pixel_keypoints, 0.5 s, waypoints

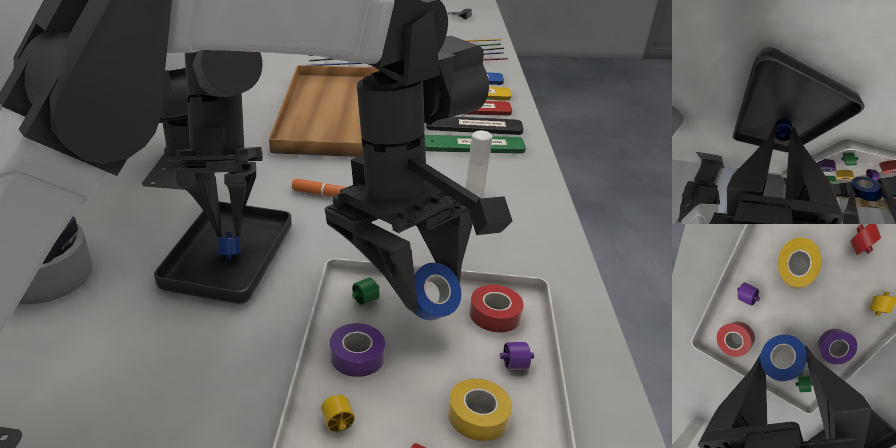R 92 61 626, 10 88 46, -79 35 -50, 52. L -124 3 759, 3 99 14, 100 -3 0, 19. Camera 464, 0 -83 -56

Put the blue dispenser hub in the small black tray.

R586469533615611528566655533 L385303491421462492362464492
